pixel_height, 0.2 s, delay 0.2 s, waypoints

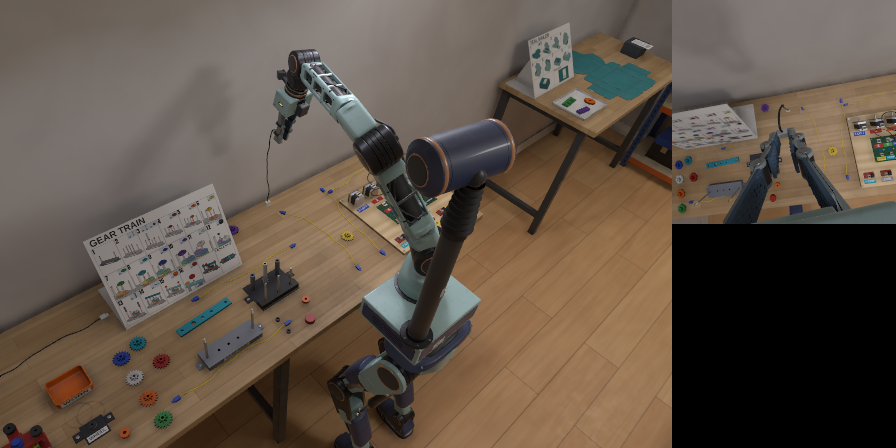R -77 936 1301, -20 96 18, 67 1 74, 16. Base. Camera 1384, 7 71 70, 100 -9 0

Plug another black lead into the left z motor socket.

R282135448500500499484 B500500500
